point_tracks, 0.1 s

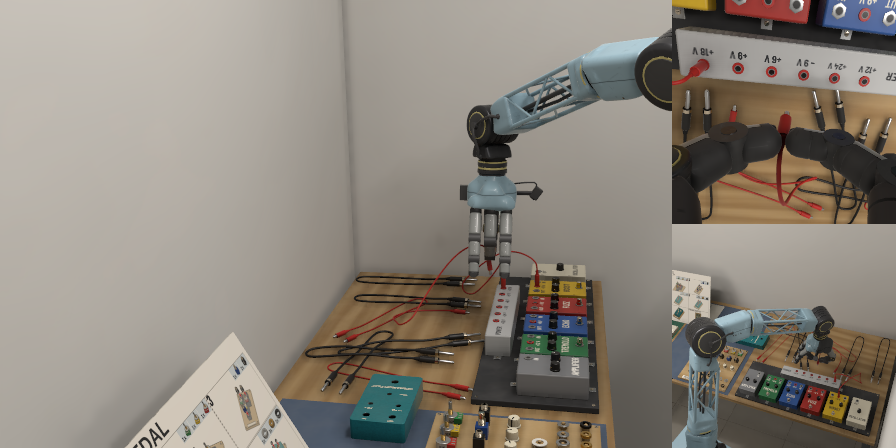R 322 69 1787, 1 98 21, -19 20 -96, 2, tips 0 -14 159, 30 96 176, 0 11 160, -30 95 176. Base. Camera 722, -5 -96 -27
0: (490.5, 199.6, 1.763)
1: (489.1, 254.7, 1.798)
2: (488.9, 257.3, 1.777)
3: (0.000, -0.014, 0.159)
4: (0.030, 0.096, 0.176)
5: (0.000, 0.011, 0.160)
6: (-0.030, 0.095, 0.176)
base: (0.000, 0.000, 0.000)

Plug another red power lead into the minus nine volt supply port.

0: (503.7, 207.0, 1.726)
1: (496.3, 261.9, 1.768)
2: (496.4, 264.8, 1.748)
3: (0.000, 0.002, 0.148)
4: (0.030, 0.095, 0.176)
5: (0.000, -0.012, 0.144)
6: (-0.030, 0.096, 0.176)
